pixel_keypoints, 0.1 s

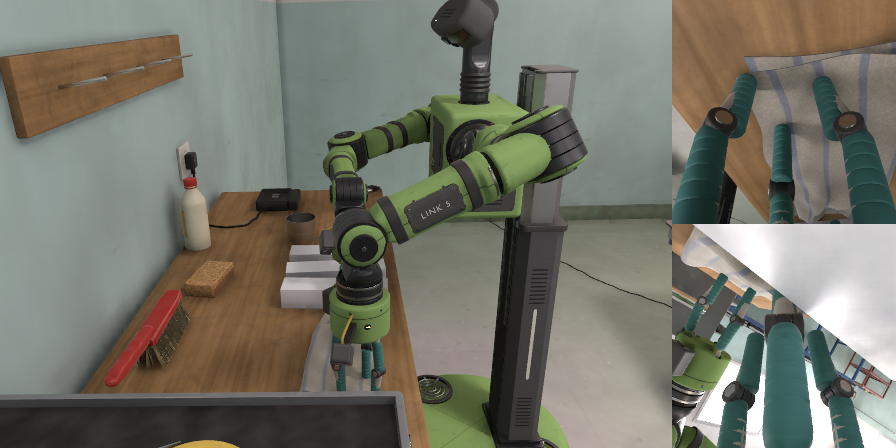R 41 136 949, 7 85 -51, 30 47 83, 40. L 36 231 791, 3 93 36, -98 10 -18, 45. Camera 519, -3 -93 -36

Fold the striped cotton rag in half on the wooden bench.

R516519501517598502526617502 L522628497500741496546730498
